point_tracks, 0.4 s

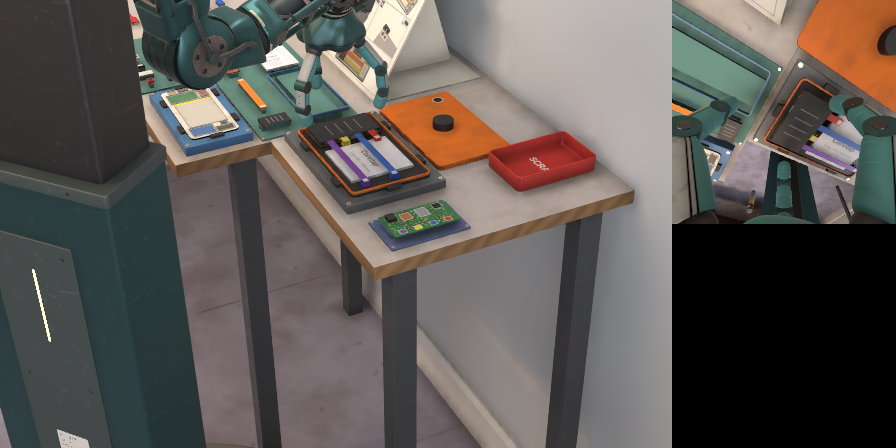R -3 -186 1660, 3 83 56, 41 50 -77, 116, tips 0 -66 152, 58 33 152, -57 33 152. Base. Camera 836, -4 -83 -56
0: (329.7, 22.5, 1.594)
1: (314.7, 79.5, 1.712)
2: (351.9, 117.2, 1.608)
3: (0.000, -0.066, 0.152)
4: (0.058, 0.033, 0.152)
5: (-0.057, 0.033, 0.152)
base: (0.000, 0.000, 0.000)

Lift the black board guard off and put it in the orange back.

0: (331.2, 37.3, 1.608)
1: (316.2, 92.7, 1.727)
2: (353.2, 131.1, 1.623)
4: (0.057, 0.033, 0.152)
